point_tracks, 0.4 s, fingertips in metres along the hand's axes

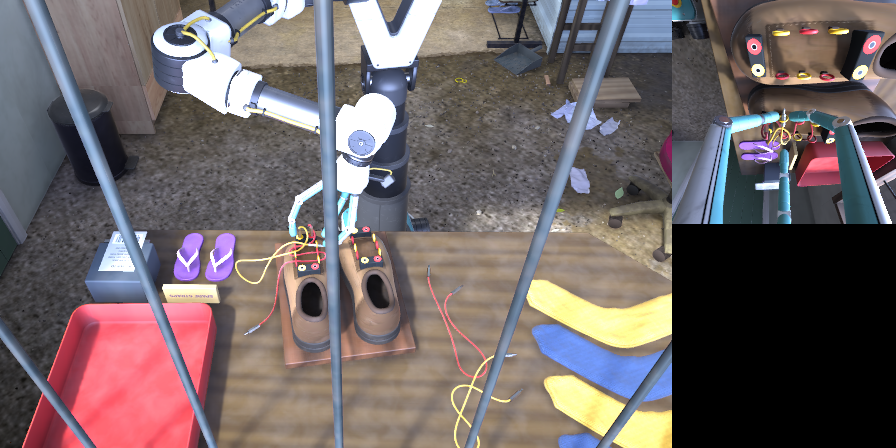R -29 26 1242, -33 74 59, -37 47 -80, 48, tips 0 -16 200, 13 8 199, -52 30 200. Base. Camera 1835, -2 -69 -72
0: (340.3, 191.3, 1.172)
1: (327.5, 227.8, 1.270)
2: (314.9, 243.7, 1.215)
3 thumb: (0.000, -0.016, 0.200)
4 index: (0.013, 0.008, 0.199)
5 middle: (-0.052, 0.030, 0.200)
base: (0.000, 0.000, 0.000)

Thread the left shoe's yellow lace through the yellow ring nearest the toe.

0: (345.7, 201.9, 1.186)
1: (327.6, 235.5, 1.283)
2: (313.4, 249.6, 1.228)
4 index: (0.014, 0.008, 0.199)
